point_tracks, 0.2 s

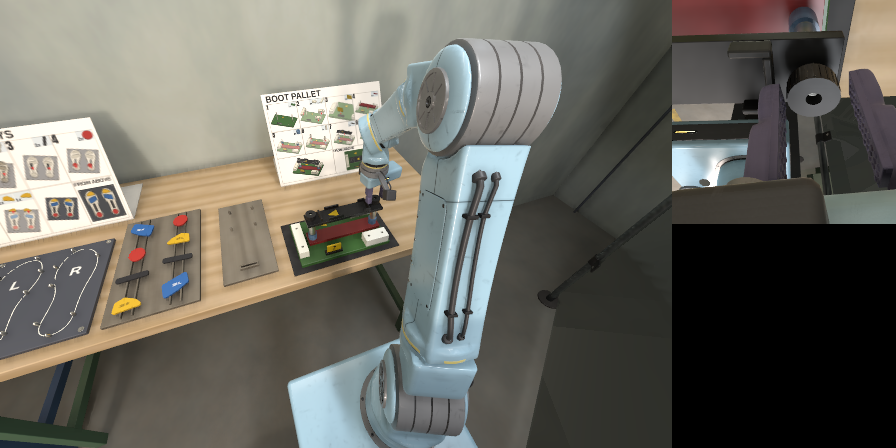R 93 -70 704, 0 69 73, 87 -36 34, 35. Camera 1448, 0 -69 -73
0: (374.2, 159.1, 0.617)
1: (361.0, 200.7, 0.694)
2: (377.5, 194.1, 0.713)

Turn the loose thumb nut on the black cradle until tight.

0: (376.6, 160.5, 0.612)
1: (366.4, 204.5, 0.684)
2: (376.2, 193.4, 0.715)
